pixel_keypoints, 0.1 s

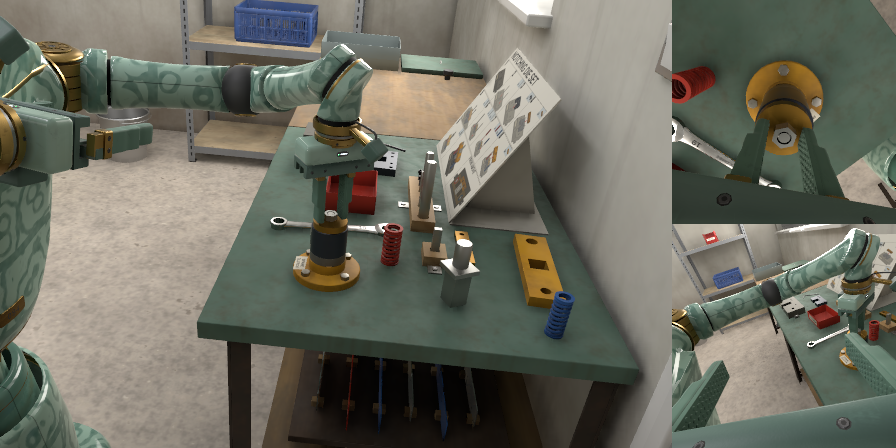R -254 -105 612, 28 -25 93, 95 23 -22, 110. L -8 -18 915, -7 87 49, -90 16 -41, 29. Base. Camera 535, 7 -88 -48

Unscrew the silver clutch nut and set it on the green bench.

R163367500 L499373500489482506500479493 B500500500
